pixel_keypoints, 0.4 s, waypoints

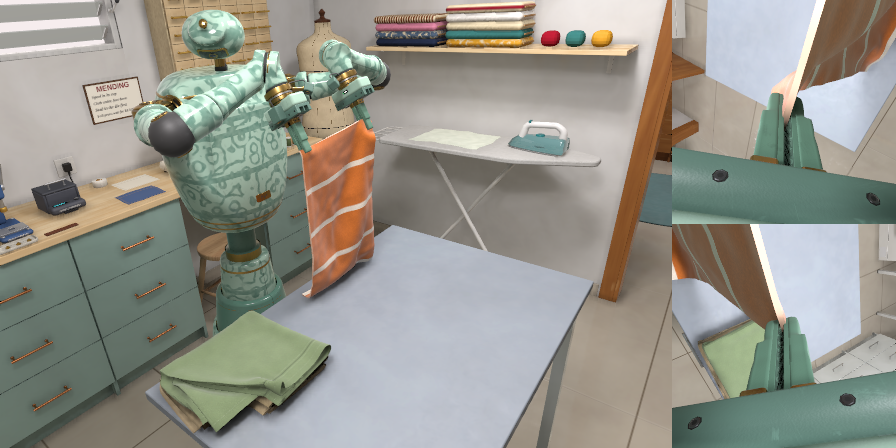R -75 -182 1113, 43 90 10, 65 -23 -72, 3. L 86 -273 1287, 43 90 11, -66 23 71, 3. Base. Camera 1598, -5 -90 -43

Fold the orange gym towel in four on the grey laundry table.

R468344476489415471494411475 L532316482550376477554373481 B500500500
